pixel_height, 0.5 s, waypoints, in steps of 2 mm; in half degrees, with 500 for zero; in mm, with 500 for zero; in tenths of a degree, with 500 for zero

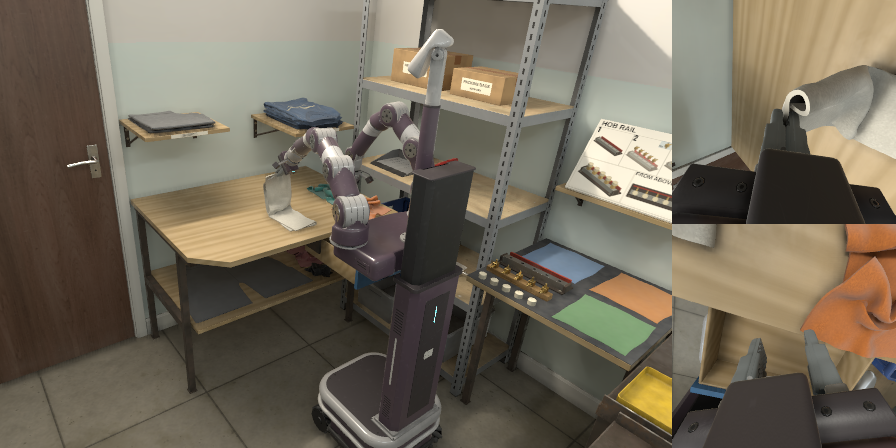R 105 827 1975, -5 100 7, 37 -4 93, 44. L -210 748 2068, -44 70 56, 44 71 -55, 5. Base. Camera 1744, 3 43 90, 100 -6 0

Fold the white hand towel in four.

L285183481477501481502 B500500500
